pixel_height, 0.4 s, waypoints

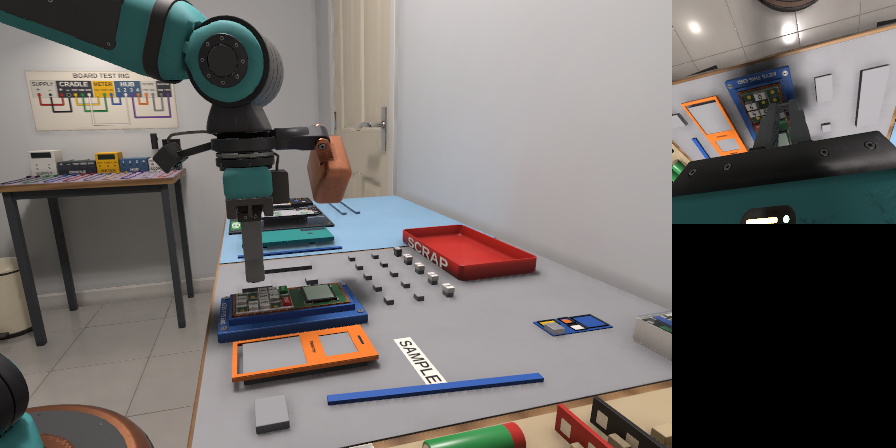R -100 159 441, 1 100 1, -23 -1 97, 14. Camera 211, -1 24 97, 100 2 0

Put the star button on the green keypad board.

R239274049499500500498
